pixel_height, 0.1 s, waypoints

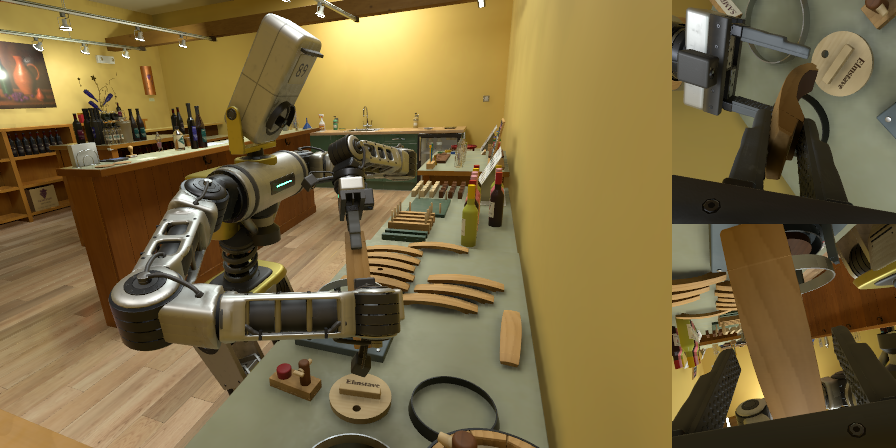R 28 354 617, -5 44 90, -100 0 -6, 70. L 24 265 679, 4 78 -62, -4 62 78, 21. Base. Camera 554, -2 31 95, 100 5 0

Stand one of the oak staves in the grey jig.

R362303214499500499500 L350239295513508500480 B500500500
